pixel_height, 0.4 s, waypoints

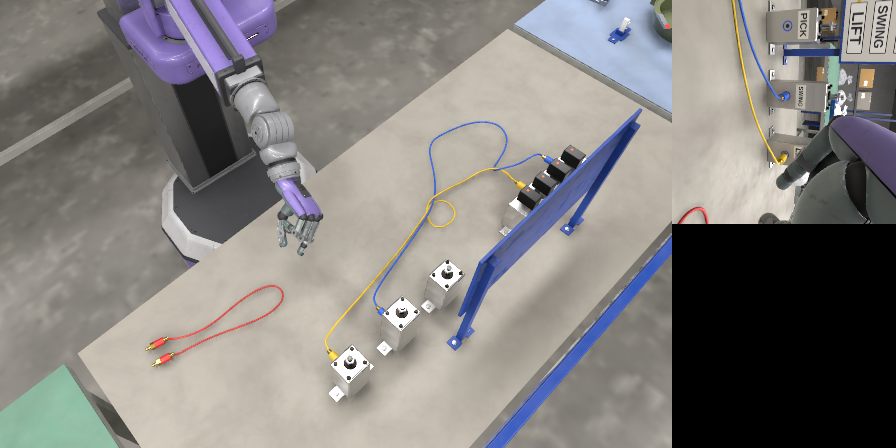R -125 936 527, -36 68 -64, 88 1 -48, 9, tips 15 27 122, 15 67 123, 6 36 87, -9 32 78, -18 32 70. Base. Camera 1053, -4 85 52, 100 4 0

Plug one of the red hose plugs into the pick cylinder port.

R220278117500534501501t500500501i500500500m500500500r500500499l500500500 B500500500
